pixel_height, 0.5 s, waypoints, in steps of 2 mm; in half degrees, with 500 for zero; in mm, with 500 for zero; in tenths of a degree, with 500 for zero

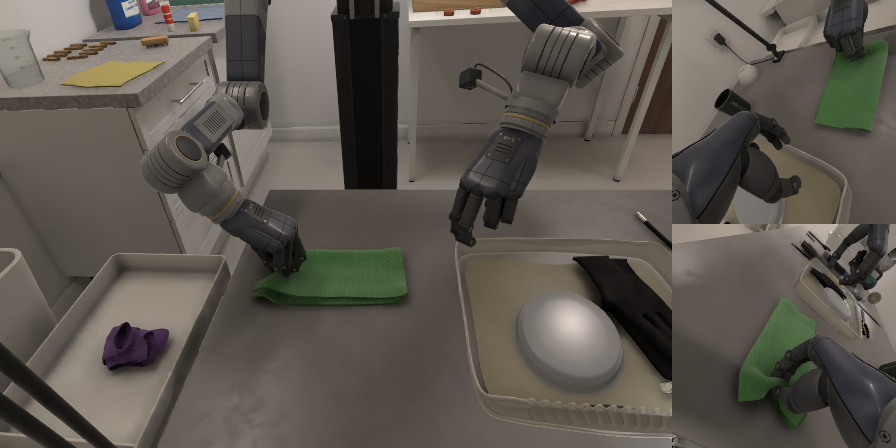R -127 481 534, 1 100 0, 100 -1 -9, 3, tips 16 37 124, 27 55 125, 10 56 124, -10 40 59, -21 40 53. L 173 389 497, 0 100 0, 70 0 71, 46, tips 15 -16 124, 24 -77 126, 7 -77 125, -10 -40 66, -21 -39 59. Base. Camera 1267, -5 60 80, 100 8 0

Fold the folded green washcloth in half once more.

R297240421501500507497t504535482i493482492m495484492r500501497l500501498 L477224439500500500501t500500500i500500500m500500500l500500499 B500500500
